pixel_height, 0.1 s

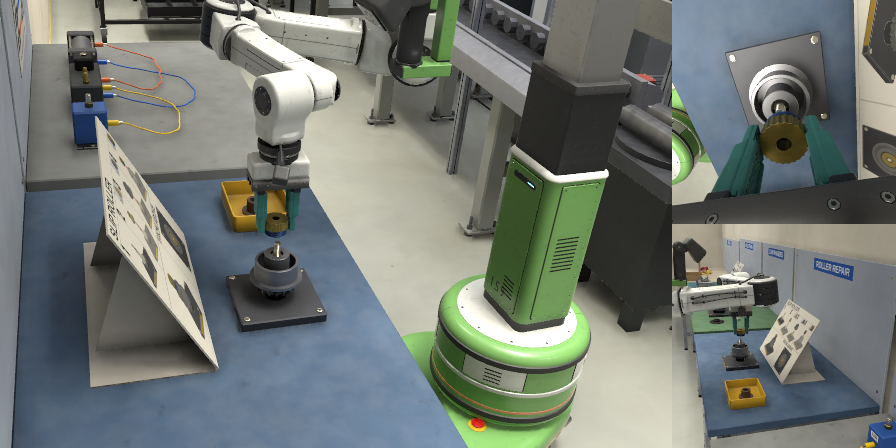R -51 654 1143, 0 100 1, -96 0 -28, 41. Base. Camera 816, 4 49 87, 100 -8 0

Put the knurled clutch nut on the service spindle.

R277225158500493500490 B500500500
